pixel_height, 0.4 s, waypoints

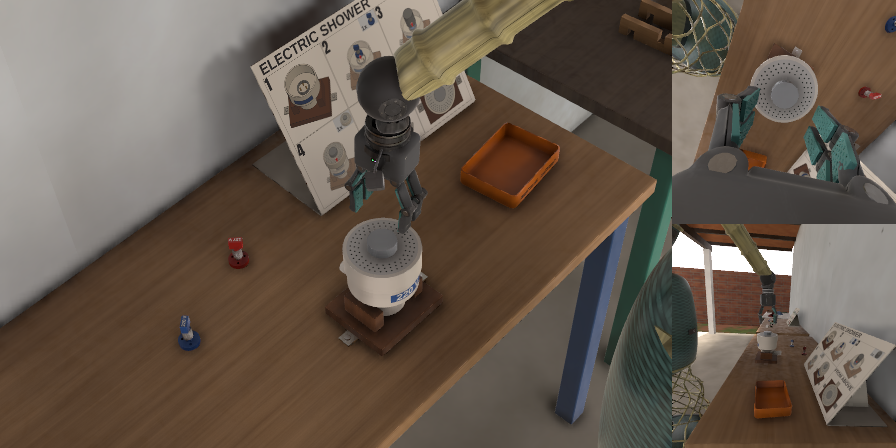R 13 1144 1053, -4 100 1, -84 -4 54, 71. Camera 1388, -4 75 66, 100 5 0

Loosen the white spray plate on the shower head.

R383208240499498496500
